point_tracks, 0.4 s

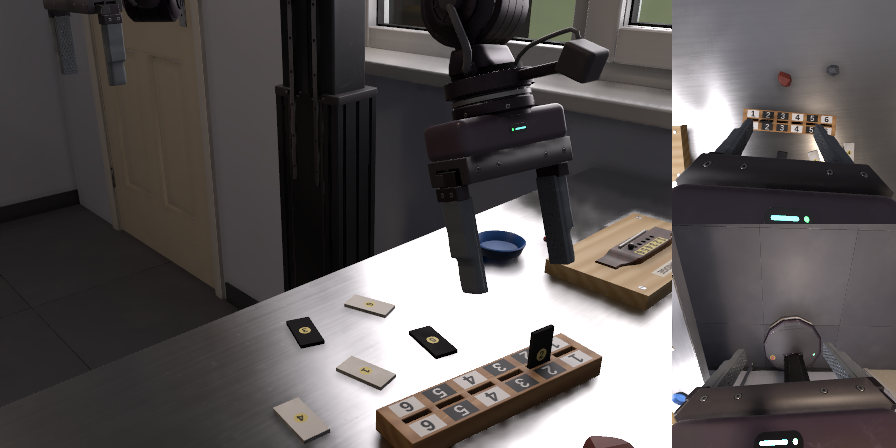R -315 -199 865, 1 92 39, -74 -25 62, 110. L 148 32 543, 19 98 9, -85 21 -48, 87. Camera 365, -1 -92 -38
0: (75.9, -30.7, 0.819)
1: (117.7, 74.7, 0.825)
2: (65.8, 63.5, 0.906)
10: (492.7, 114.8, 0.533)
11: (467.3, 278.4, 0.518)
12: (563.1, 247.2, 0.569)

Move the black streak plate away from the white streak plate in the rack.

0: (76.3, -30.8, 0.819)
1: (118.1, 74.6, 0.824)
2: (66.1, 63.6, 0.905)
10: (483.1, 113.3, 0.527)
11: (445.7, 282.4, 0.507)
12: (564.1, 243.9, 0.569)
